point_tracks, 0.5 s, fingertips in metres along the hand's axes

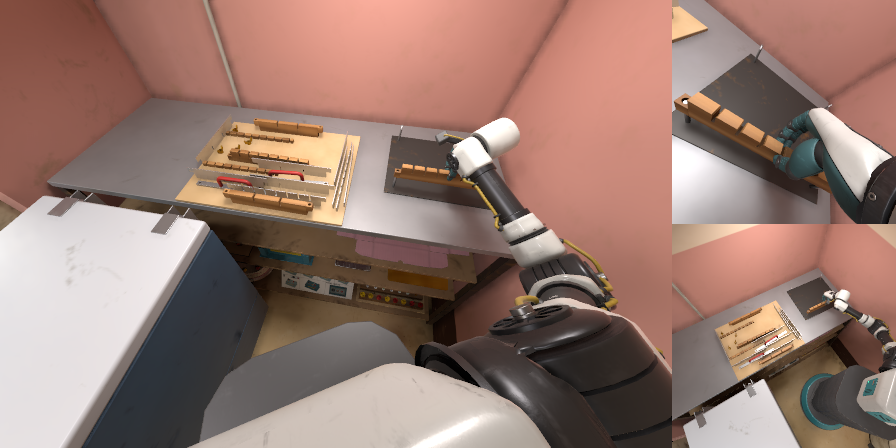R 351 -155 737, -1 58 82, 24 -79 56, 12, tips 15 33 124, 24 60 125, 7 60 125, -11 43 55, -22 42 51. Base. Head -19 53. Camera 609, 1 -58 -81
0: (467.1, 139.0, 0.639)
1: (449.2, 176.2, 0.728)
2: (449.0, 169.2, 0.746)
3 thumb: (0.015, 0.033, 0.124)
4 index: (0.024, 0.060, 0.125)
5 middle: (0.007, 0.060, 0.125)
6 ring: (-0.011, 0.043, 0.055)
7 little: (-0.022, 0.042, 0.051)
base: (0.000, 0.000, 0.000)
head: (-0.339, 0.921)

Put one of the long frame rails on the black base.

0: (465.5, 139.7, 0.644)
1: (447.9, 175.3, 0.736)
2: (447.8, 170.9, 0.747)
3 thumb: (0.018, 0.060, 0.113)
4 index: (0.021, 0.046, 0.120)
5 middle: (0.005, 0.046, 0.118)
6 ring: (-0.010, 0.043, 0.056)
